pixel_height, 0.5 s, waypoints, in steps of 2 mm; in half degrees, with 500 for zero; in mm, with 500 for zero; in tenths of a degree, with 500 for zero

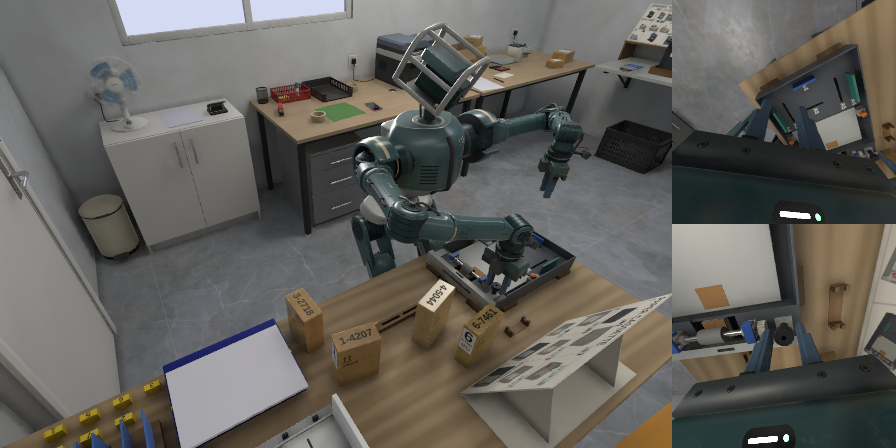R 450 803 745, 0 100 0, 56 0 -83, 33. L 691 682 1057, 1 100 0, -20 0 -98, 35. Base. Camera 1673, -1 61 79, 100 2 0

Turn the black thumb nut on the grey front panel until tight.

R496284435500428500500 L544190495501500500500 B500500500
